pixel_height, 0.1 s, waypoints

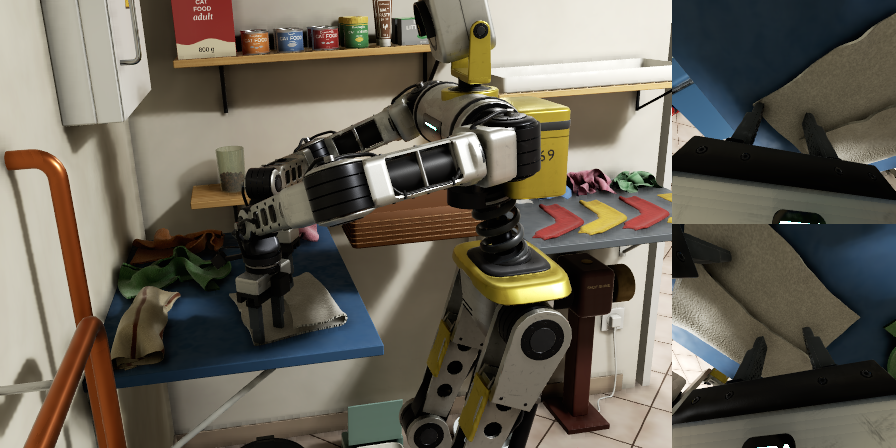R -152 542 1281, 4 100 -1, -95 4 32, 51. L -153 572 1132, 0 100 0, 47 0 88, 55. Base. Camera 588, -2 31 95, 100 5 0

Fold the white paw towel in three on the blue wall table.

R258259081502526504506 L268328015500500500500 B500500500
